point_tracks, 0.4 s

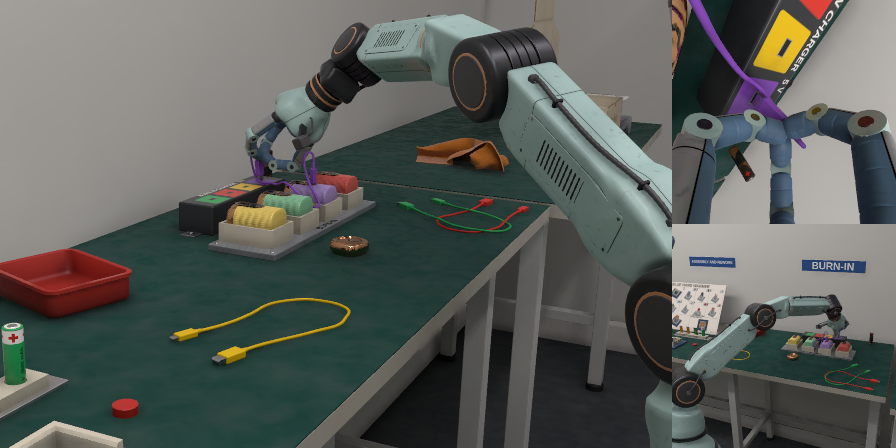R -127 -108 1547, -67 59 45, -64 -77 6, 0, tips 0 -5 130, 9 2 131, -9 2 131. Base. Camera 381, 3 -97 -26
0: (305.5, 109.6, 1.492)
1: (261.4, 161.6, 1.546)
2: (253.5, 152.1, 1.547)
3: (0.000, -0.005, 0.130)
4: (0.009, 0.002, 0.131)
5: (-0.009, 0.002, 0.131)
base: (0.000, 0.000, 0.000)

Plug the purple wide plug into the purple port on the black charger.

0: (305.5, 112.2, 1.493)
1: (264.1, 167.4, 1.547)
2: (250.9, 151.4, 1.549)
3: (0.000, 0.010, 0.116)
4: (-0.015, -0.009, 0.106)
5: (0.015, -0.009, 0.106)
